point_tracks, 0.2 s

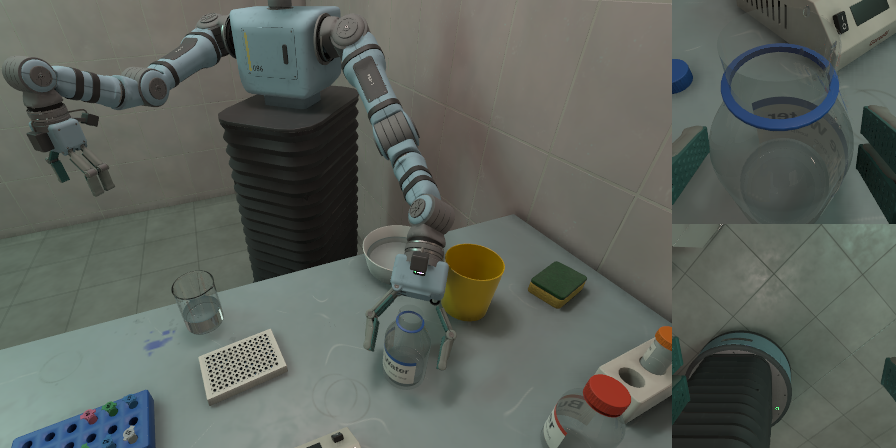R -551 -83 790, 3 82 57, -91 -22 36, 120. L 104 196 545, -26 91 -33, -94 -16 29, 96. Camera 533, -3 -82 -57
0: (57.6, 132.4, 0.721)
1: (105.0, 191.2, 0.765)
2: (62.9, 179.7, 0.815)
10: (418.3, 276.3, 0.585)
11: (366.7, 342.4, 0.562)
12: (443.2, 362.9, 0.529)

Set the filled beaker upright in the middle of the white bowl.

10: (418.4, 276.1, 0.584)
11: (366.7, 342.2, 0.562)
12: (443.4, 362.8, 0.528)
